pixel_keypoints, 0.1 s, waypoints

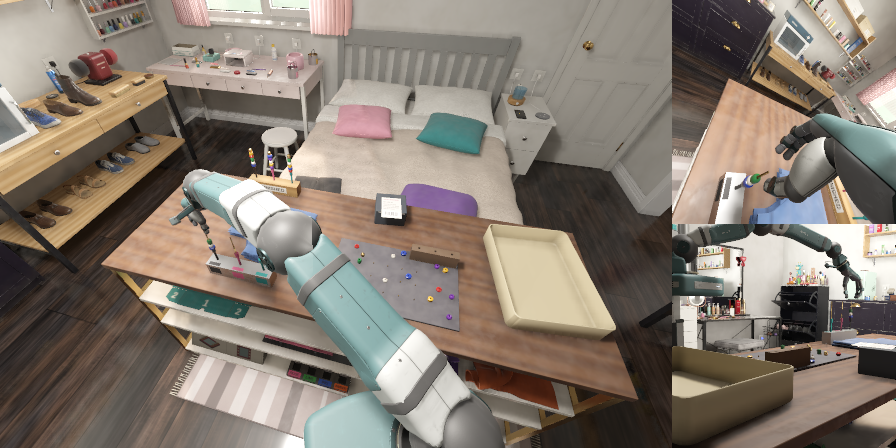R -403 2 883, 0 69 72, -69 -52 50, 36, tips 15 21 125, 24 72 125, 7 72 125. Base. Head -8 47. Camera 1677, 0 -70 -72

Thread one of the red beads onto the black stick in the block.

R351454500371508497360492502t500487501i497516502m498483487 B500500500
